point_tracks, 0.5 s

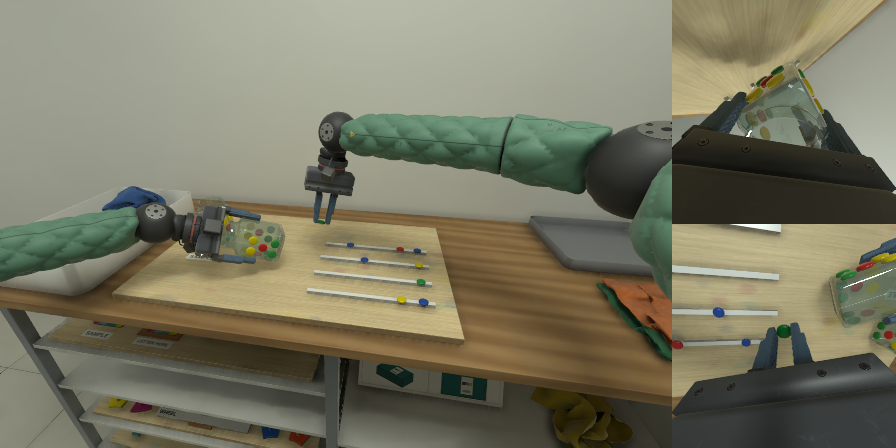R -34 -15 753, -19 90 39, -97 -12 -20, 19. L -202 35 737, 89 18 41, 2 -93 37, 100. Camera 1263, 0 -89 -45
0: (330.1, 170.2, 0.706)
1: (329.0, 218.0, 0.757)
2: (313.4, 216.1, 0.749)
10: (198.7, 229.0, 0.688)
11: (254.7, 214.8, 0.759)
12: (248.9, 261.4, 0.715)

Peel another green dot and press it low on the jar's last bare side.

0: (293.0, 172.6, 0.686)
1: (283.7, 220.8, 0.729)
2: (275.4, 219.3, 0.721)
10: (198.7, 228.8, 0.688)
11: (254.4, 216.3, 0.758)
12: (249.2, 259.0, 0.717)
